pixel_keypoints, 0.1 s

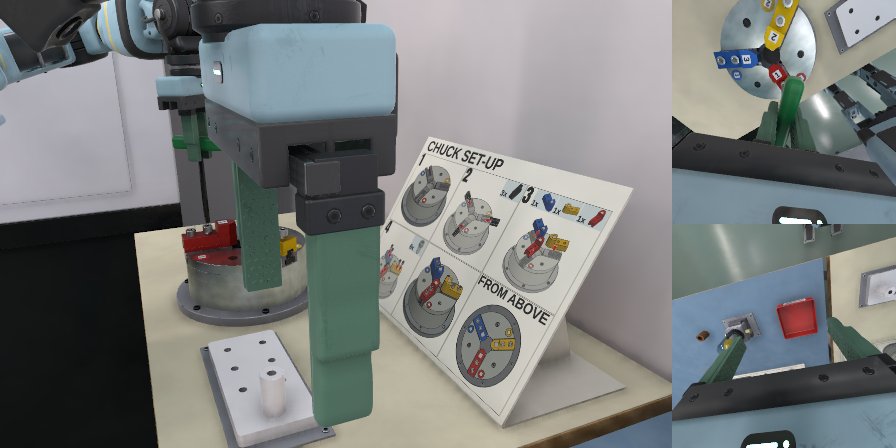R -20 41 242, 2 95 31, -36 -28 89, 110. L -221 -116 862, 3 95 31, -42 29 -86, 17. Base. Camera 413, -2 -95 -31

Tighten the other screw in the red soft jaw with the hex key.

R442215500 L355277500363393507365390492 B500500500
